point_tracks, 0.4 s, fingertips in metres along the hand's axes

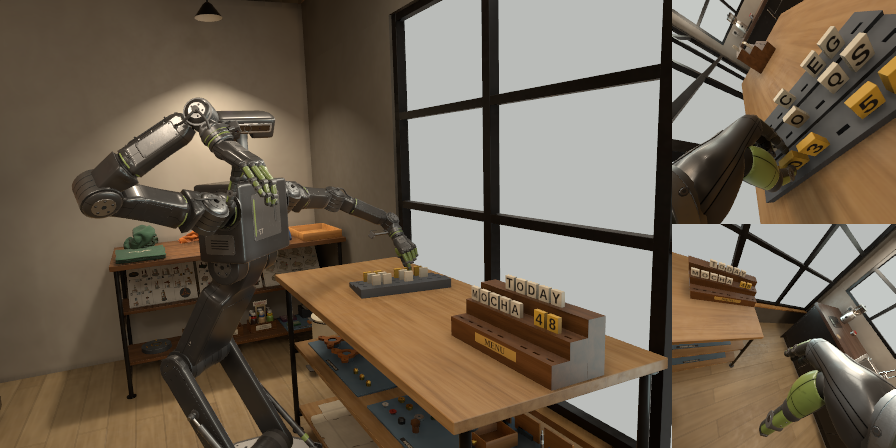R -191 -53 1099, 6 99 15, 92 1 -40, 96, tips 15 -12 123, 21 106 124, 4 106 125, -13 107 122, -28 104 102. L 305 185 2067, 31 94 13, -22 -7 97, 9, tips 15 -28 124, 15 -63 125, 6 -43 74, -10 -40 66, -22 -39 60. Base. Camera 566, -6 -99 -15
0: (245.8, 145.5, 1.081)
1: (228.8, 199.6, 1.122)
2: (272.4, 199.1, 1.075)
3 thumb: (0.015, -0.012, 0.123)
4 index: (0.021, 0.106, 0.124)
5 middle: (0.004, 0.106, 0.125)
6 ring: (-0.013, 0.107, 0.122)
7 little: (-0.028, 0.104, 0.102)
10: (398.8, 240.2, 2.051)
11: (405.7, 266.2, 2.081)
12: (408.2, 267.3, 2.052)
13 thumb: (0.015, -0.028, 0.124)
14 index: (0.015, -0.063, 0.125)
15 middle: (0.006, -0.043, 0.074)
16 ring: (-0.010, -0.040, 0.066)
17 little: (-0.022, -0.039, 0.060)
base: (0.000, 0.000, 0.000)

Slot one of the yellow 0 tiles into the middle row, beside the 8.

0: (245.6, 145.5, 1.081)
1: (228.7, 199.7, 1.122)
2: (272.3, 199.1, 1.075)
10: (398.8, 240.8, 2.051)
11: (406.1, 266.9, 2.077)
12: (407.8, 267.7, 2.057)
13 thumb: (0.015, -0.035, 0.124)
14 index: (0.015, -0.055, 0.125)
16 ring: (-0.010, -0.040, 0.065)
17 little: (-0.021, -0.039, 0.060)
